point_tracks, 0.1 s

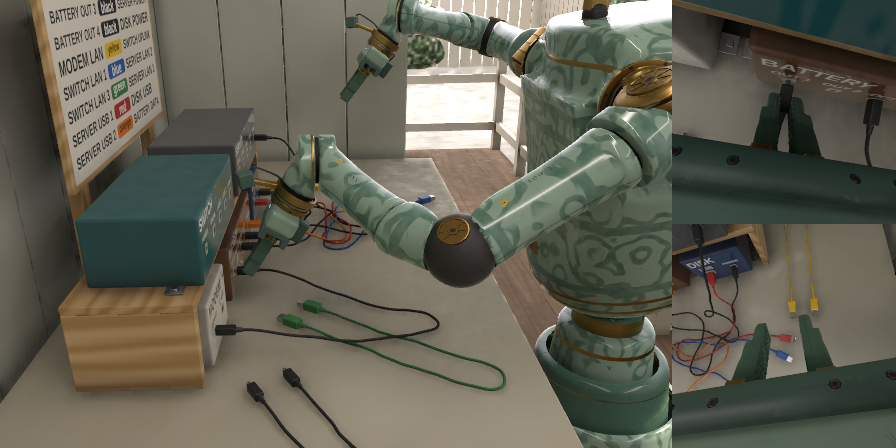R 24 -292 1414, -58 76 30, -1 -38 93, 31. L -138 67 1027, -52 79 32, -1 -38 93, 11. Base. Camera 1324, -2 -92 -39
0: (377.6, 49.0, 1.378)
1: (345.9, 95.7, 1.390)
2: (345.3, 91.5, 1.437)
10: (286.9, 205.2, 0.989)
11: (251.9, 259.9, 1.042)
12: (249.8, 268.1, 1.013)
base: (0.000, 0.000, 0.000)

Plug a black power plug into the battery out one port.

0: (376.9, 49.2, 1.378)
1: (345.3, 96.0, 1.390)
2: (344.6, 91.8, 1.437)
10: (283.7, 206.7, 0.989)
11: (248.2, 262.7, 1.037)
12: (246.8, 268.1, 1.018)
